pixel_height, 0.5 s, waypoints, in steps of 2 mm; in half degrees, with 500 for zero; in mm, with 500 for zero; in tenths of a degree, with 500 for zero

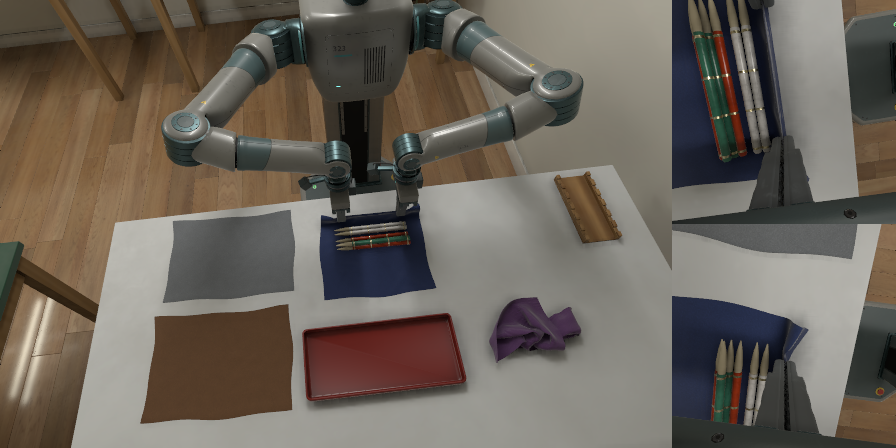R -44 1035 638, 0 100 1, -9 -1 100, 2. L 128 1035 652, 0 100 0, -9 0 100, 2. Base. Camera 1934, -5 86 51, 100 6 0

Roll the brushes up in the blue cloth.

R341220458500500500501 L402213458500500500498 B500500500
